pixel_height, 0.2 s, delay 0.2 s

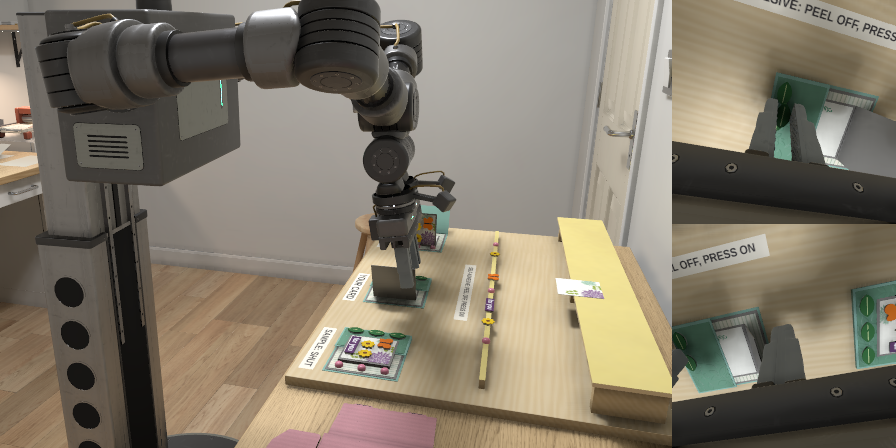R 118 396 948, 17 98 -4, -25 0 -97, 0. L 147 414 1086, 21 98 -5, -24 0 -97, 15. Base. Camera 474, 0 30 95, 100 0 0

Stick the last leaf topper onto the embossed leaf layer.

R406279077 L387264045500499501492 B500500500
